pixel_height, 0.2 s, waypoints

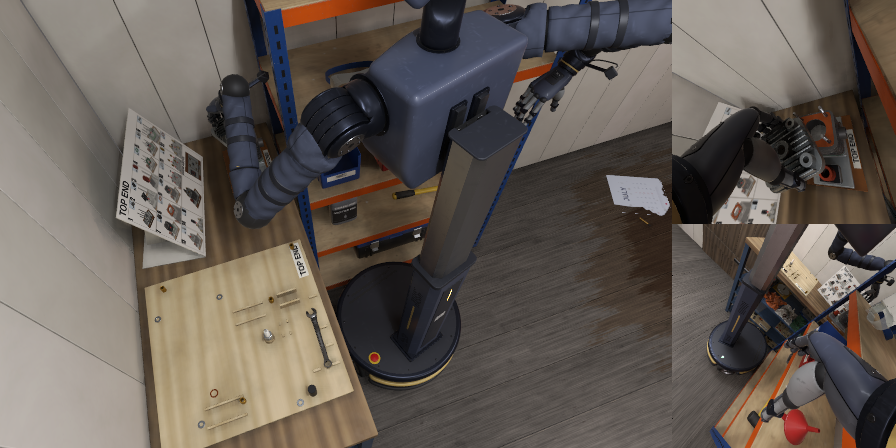R 568 894 965, 0 100 0, -88 0 -48, 96, tips 15 -12 123, 21 106 124, 4 106 125, -13 107 122, -28 104 102. L -341 888 952, 0 100 -1, 70 -1 -71, 91, tips 15 5 125, 20 -102 125, 4 -101 126, -12 -101 122, -28 -95 107. Base. Camera 1135, -3 83 55, 100 4 0

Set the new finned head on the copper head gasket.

R538114242t500500500i500500500m500500500r500500500 L234117246501518500486t503431489i499537502m501525499r500512502l500498499 B500500500
